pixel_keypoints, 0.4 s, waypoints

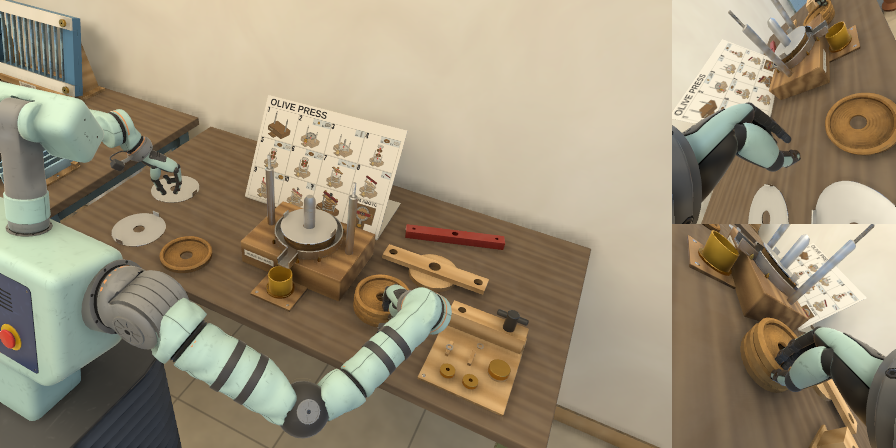R 121 199 1196, -9 63 77, -20 -77 60, 4, tips 13 33 103, 19 48 105, 5 49 104. L -421 -84 1359, -5 78 62, -98 9 -20, 6, tips 13 -26 104, 13 -53 105, 6 -36 62. Base. Camera 1720, 5 -78 -62

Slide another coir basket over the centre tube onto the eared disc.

R559556465550608469547599466t502518491i498489496m499491496 L327388500327450499341448500t500500500i500501500m500501500 B500500500
